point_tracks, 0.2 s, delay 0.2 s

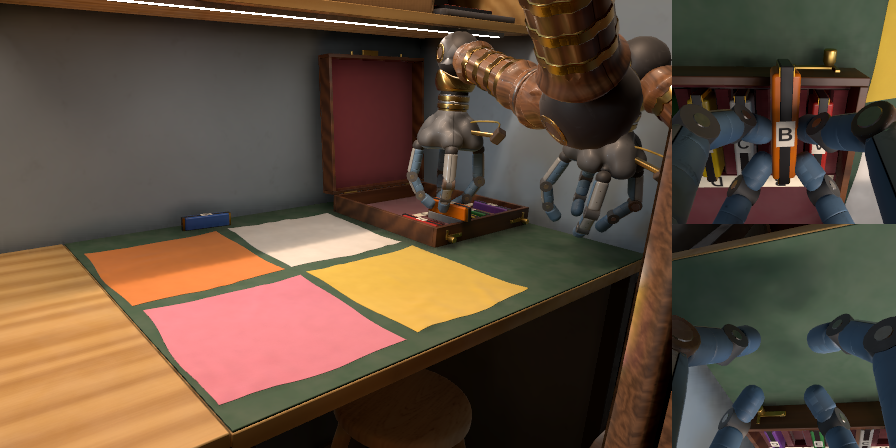R 446 -12 986, -10 84 53, -94 -25 22, 60, tips 0 -40 179, 40 0 179, 0 40 179, -39 0 179. L 213 -44 1076, -5 96 26, -10 26 -96, 29, tips 0 25 177, 24 -1 176, 1 -24 176, -23 1 176. Base. Camera 324, 3 -96 -28
0: (601.9, 157.3, 0.922)
1: (601.2, 222.0, 0.977)
2: (555.9, 211.2, 0.995)
3: (0.000, -0.040, 0.179)
4: (0.040, 0.000, 0.179)
5: (0.000, 0.040, 0.179)
6: (-0.039, 0.000, 0.179)
10: (448.1, 140.7, 1.044)
11: (442.7, 203.6, 1.052)
12: (440.5, 198.3, 1.100)
13: (0.000, 0.025, 0.177)
14: (0.024, -0.001, 0.176)
15: (0.001, -0.024, 0.176)
16: (-0.023, 0.001, 0.176)
base: (0.000, 0.000, 0.000)

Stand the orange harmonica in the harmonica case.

3: (0.000, -0.039, 0.179)
5: (0.000, 0.039, 0.179)
10: (442.9, 141.0, 1.055)
11: (438.3, 202.6, 1.068)
12: (436.7, 199.1, 1.101)
13: (0.000, 0.020, 0.174)
14: (0.016, 0.007, 0.172)
15: (-0.007, -0.016, 0.172)
16: (-0.015, -0.007, 0.172)
